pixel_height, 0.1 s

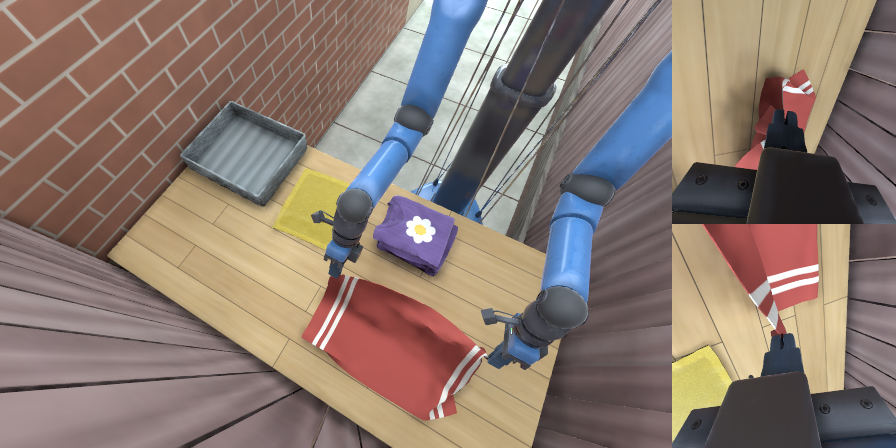R -26 796 226, -22 90 -38, -44 -44 -78, 2. L 345 795 13, -22 90 -38, -45 -44 -78, 2. Base. Camera 977, -3 91 41, 100 3 0

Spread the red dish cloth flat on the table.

R337267167504500498503 L494354167504500498502 B500500500
